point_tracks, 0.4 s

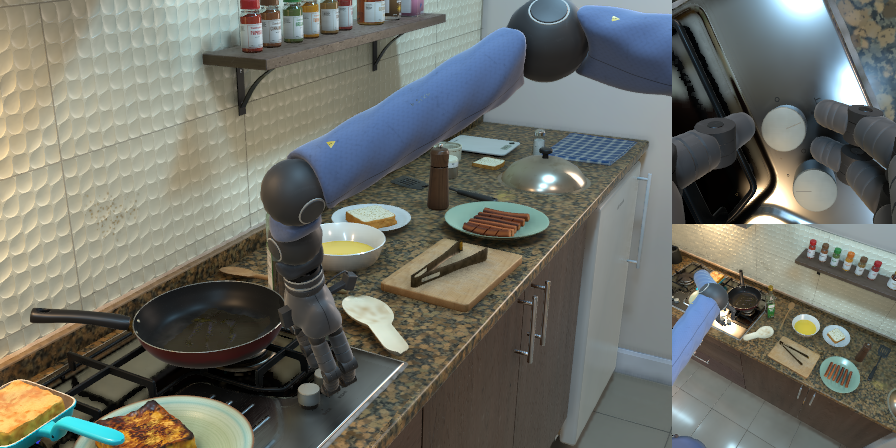R -19 233 1289, 15 81 57, 51 43 -74, 43, tips 0 -33 176, 15 32 178, -15 32 178. Base. Camera 1620, -1 -93 -36
0: (310.9, 312.3, 1.220)
1: (313.6, 357.0, 1.312)
2: (333.3, 379.2, 1.266)
3: (0.000, -0.033, 0.176)
4: (0.015, 0.032, 0.178)
5: (-0.015, 0.032, 0.178)
base: (0.000, 0.000, 0.000)

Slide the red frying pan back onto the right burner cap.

0: (312.6, 279.1, 1.198)
1: (311.1, 326.8, 1.290)
2: (334.8, 347.0, 1.247)
